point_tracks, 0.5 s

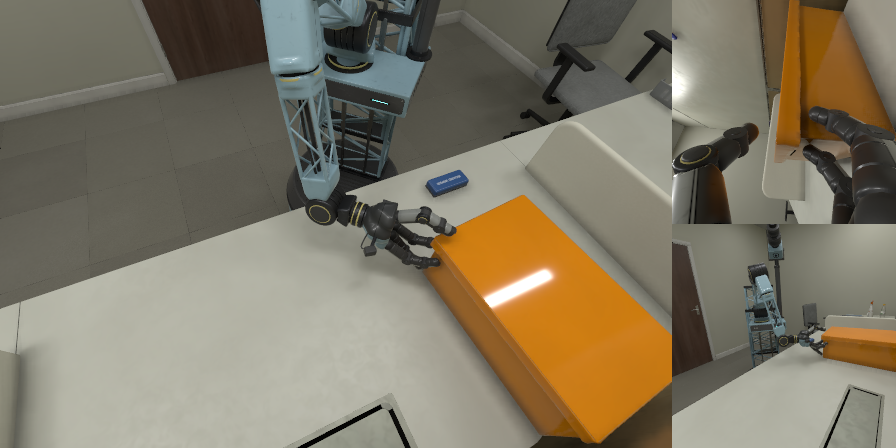R 234 39 730, 93 32 -18, -5 58 81, 150, tips 0 -47 176, 30 41 178, 0 126 155, -30 39 178. Camera 793, 2 -54 -84
0: (387.0, 223.2, 0.751)
1: (449.9, 218.1, 0.661)
2: (426.9, 258.3, 0.799)
3: (0.000, -0.047, 0.176)
4: (0.030, 0.041, 0.178)
5: (0.000, 0.126, 0.155)
6: (-0.030, 0.039, 0.178)

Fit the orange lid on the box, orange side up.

0: (379.2, 217.6, 0.755)
1: (440.4, 213.8, 0.662)
2: (418.6, 254.7, 0.800)
3: (0.000, -0.048, 0.175)
4: (0.030, 0.040, 0.177)
6: (-0.030, 0.041, 0.177)
